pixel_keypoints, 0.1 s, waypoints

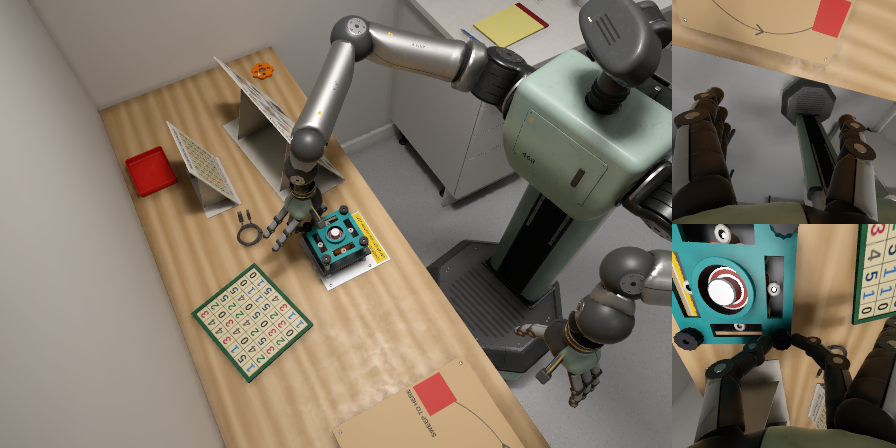R -77 2 1288, 0 54 84, -83 47 -30, 19, tips 0 -22 145, 23 104 128, 0 15 147, -23 104 128. L 403 257 930, 4 51 86, -60 -67 43, 126, tips 0 76 145, 23 -74 147, 0 -74 147, -23 -74 147. Base. Camera 1222, -4 -51 -86

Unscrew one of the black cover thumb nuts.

R465460500470495500470506499t500510497i500500500m500483493r500500500 L736673501683658501744750500
